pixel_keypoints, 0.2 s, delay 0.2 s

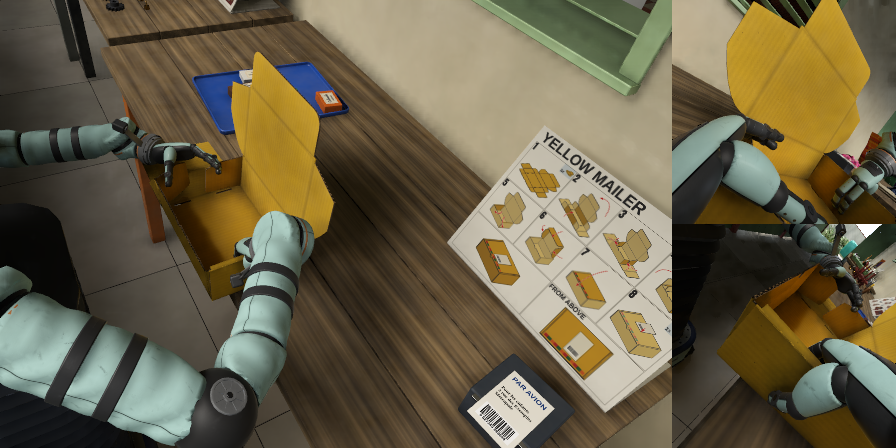R -156 97 935, -9 73 67, -52 -61 60, 13, tips 13 36 103, 17 61 105, 4 63 105. L -284 -98 1026, 46 71 -54, -89 34 -31, 81, tips 13 10 104, 18 -89 104, 3 -89 105. Base. Camera 776, 12 -70 -70

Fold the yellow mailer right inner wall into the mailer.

R412508500415585504411574496t501505499i500499500m500499500 L340370501332438501381414501t497502499i500500500m500500500 B500500500
